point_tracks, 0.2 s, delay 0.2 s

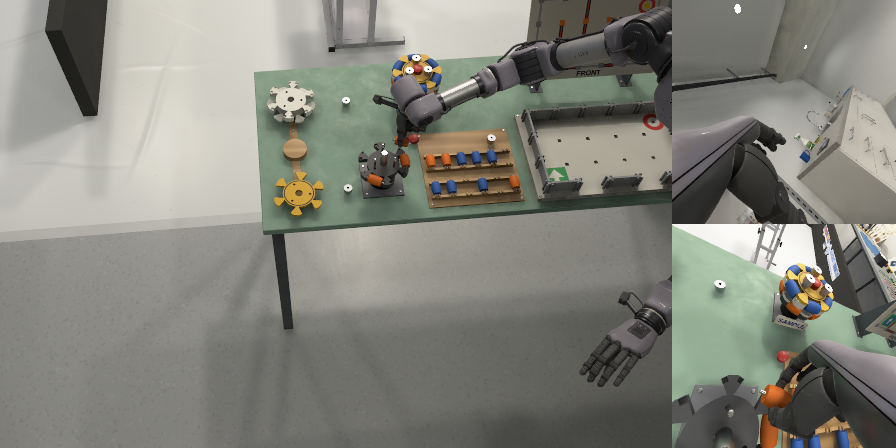R 191 -238 2038, -10 79 60, 40 -52 75, 12, tips 16 28 124, 22 64 125, 5 45 63, -12 43 56, -28 41 51. L 554 312 1522, -45 86 24, 63 12 77, 96, tips 15 12 123, 26 -105 124, 5 -106 125, -16 -106 122, -40 -102 103. Base. Camera 2556, 1 -51 -86
0: (409.6, 100.6, 1.966)
1: (400.7, 141.1, 2.026)
2: (404.4, 136.2, 2.050)
3: (0.016, 0.028, 0.124)
4: (0.022, 0.064, 0.125)
5: (0.005, 0.045, 0.063)
6: (-0.012, 0.043, 0.056)
7: (-0.028, 0.041, 0.051)
10: (628.8, 323.9, 1.494)
11: (607.0, 370.0, 1.567)
12: (587.8, 372.1, 1.478)
13: (0.015, 0.012, 0.123)
14: (0.026, -0.105, 0.124)
15: (0.005, -0.106, 0.125)
16: (-0.016, -0.106, 0.122)
17: (-0.040, -0.102, 0.103)
base: (0.000, 0.000, 0.000)

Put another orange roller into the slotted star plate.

0: (401.8, 102.9, 1.985)
1: (390.8, 141.6, 2.048)
2: (394.0, 139.1, 2.063)
3: (0.018, 0.040, 0.121)
4: (0.021, 0.052, 0.122)
5: (0.005, 0.044, 0.063)
6: (-0.012, 0.042, 0.056)
7: (-0.028, 0.041, 0.050)
10: (628.8, 323.9, 1.494)
11: (607.0, 370.0, 1.567)
12: (587.7, 372.2, 1.478)
